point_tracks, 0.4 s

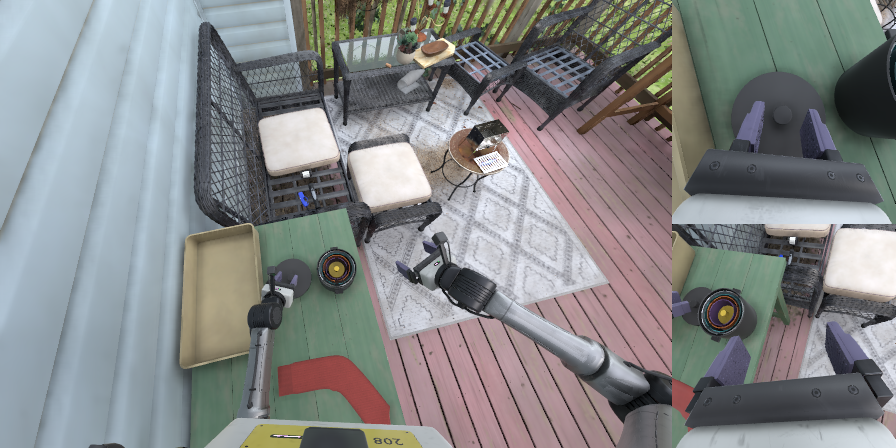R 225 96 646, -42 -28 86, 82 -53 23, 94. L -173 196 796, 16 -38 91, 98 20 -9, 46. Base. Camera 874, 0 -40 -92
0: (449.5, 276.7, 0.542)
1: (398.5, 267.6, 0.633)
2: (427.9, 245.5, 0.659)
10: (272.1, 302.3, 0.686)
11: (295.1, 280.5, 0.793)
12: (277.2, 276.4, 0.799)
base: (0.000, 0.000, 0.000)

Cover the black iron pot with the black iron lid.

10: (274.3, 299.6, 0.703)
11: (296.5, 278.6, 0.809)
12: (278.9, 274.6, 0.815)
